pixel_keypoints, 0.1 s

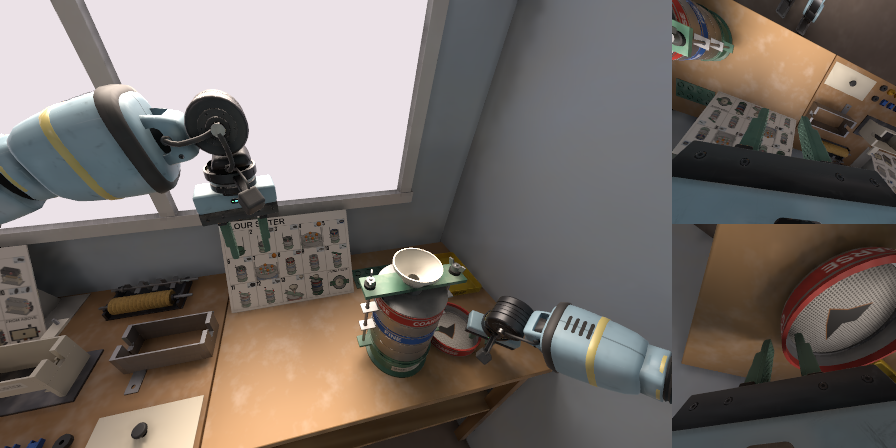R 419 331 687, 16 59 79, -88 -27 39, 30. L -152 41 420, -1 82 57, -93 21 -31, 42. Base. Camera 697, 0 -82 -57

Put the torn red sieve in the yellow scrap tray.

R657653500646670509638665492 L399441500 B500500500
